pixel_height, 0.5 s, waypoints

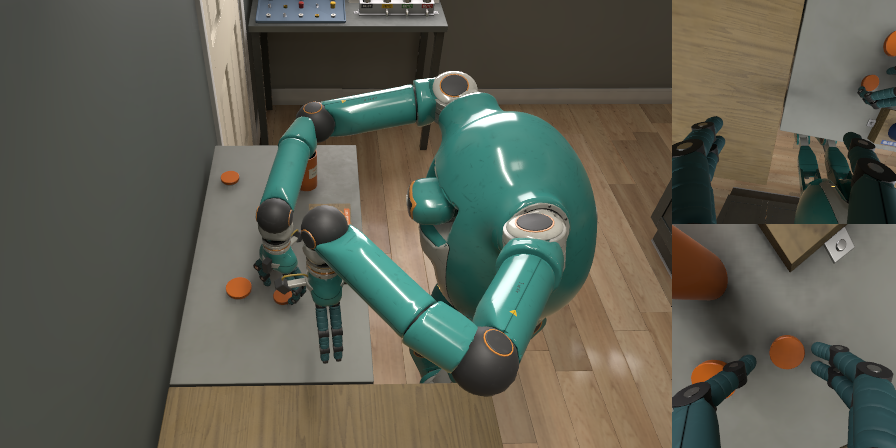R -113 1081 864, 0 100 1, 84 0 -54, 60, tips 0 -39 145, 12 38 147, -12 37 147. L -9 890 640, 0 100 0, -17 0 98, 126, tips 0 75 145, 12 -74 147, -12 -74 147. Base. Camera 1119, 1 71 70, 100 -1 0

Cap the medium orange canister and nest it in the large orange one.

R281293019500500500482t500509500i500490500m500490500 L324319228500500501500 B500500500
